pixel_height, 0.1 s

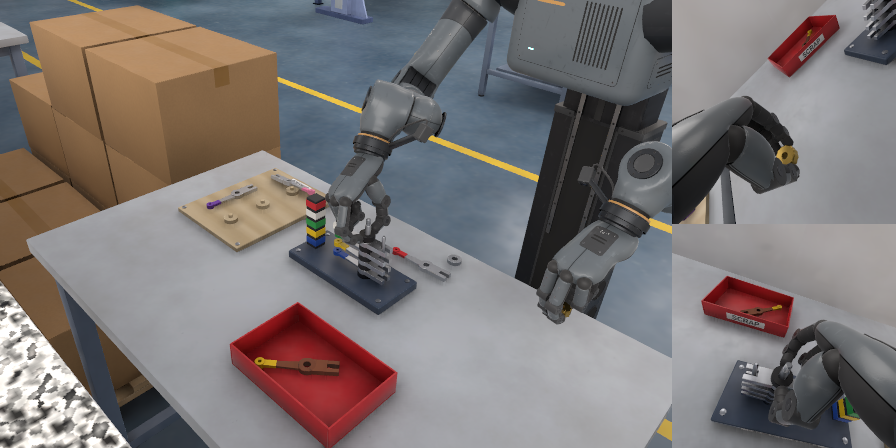R 58 529 772, 24 95 -22, -82 7 -57, 14, tips 17 25 108, 26 66 109, 6 45 64, -14 43 56. L 339 544 628, -1 100 0, 81 1 59, 21, tips 17 -27 123, 25 -65 125, 6 -64 125, -14 -42 56. Base. Camera 619, 1 55 84, 100 -2 0

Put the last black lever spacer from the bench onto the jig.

R365226111500500500506t500495500i500506500m500500502r500500502 L560304076500500500485t502484496i500508498m499508497r500500500
